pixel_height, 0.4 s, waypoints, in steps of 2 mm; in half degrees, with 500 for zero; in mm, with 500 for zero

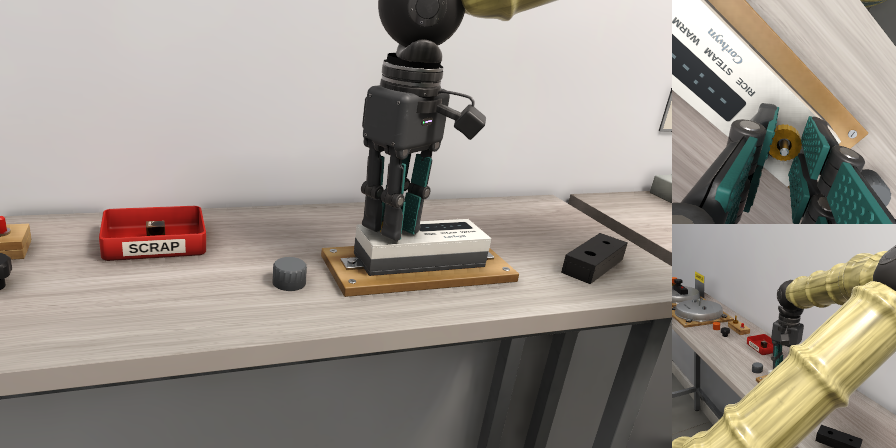R 85 260 626, -1 100 0, -71 -1 -71, 21. Camera 1183, 3 40 91, 100 -7 0

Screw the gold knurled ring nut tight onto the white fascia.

R393214462499605499479
